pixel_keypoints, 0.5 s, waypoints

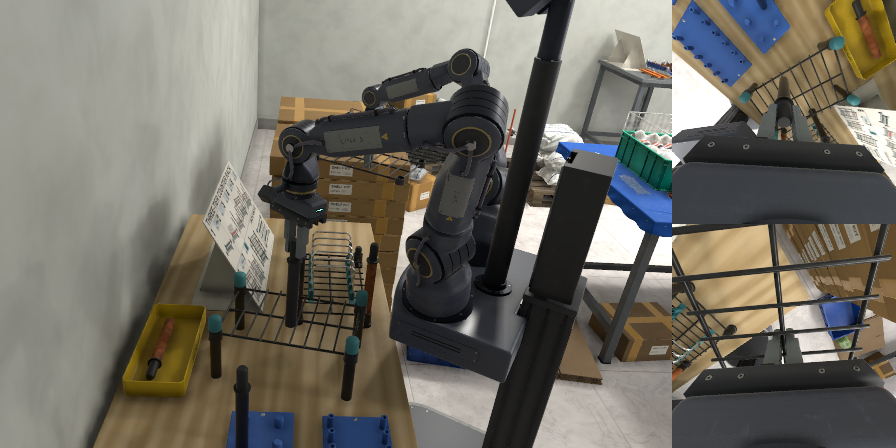R 105 -197 1842, -8 89 45, 47 -37 80, 6. L -81 49 1119, -9 89 45, -73 -36 58, 20. Base. Camera 910, 8 -89 -45

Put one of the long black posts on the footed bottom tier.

R535355500530410502531407497 L509393628501465617508470628 B500500500
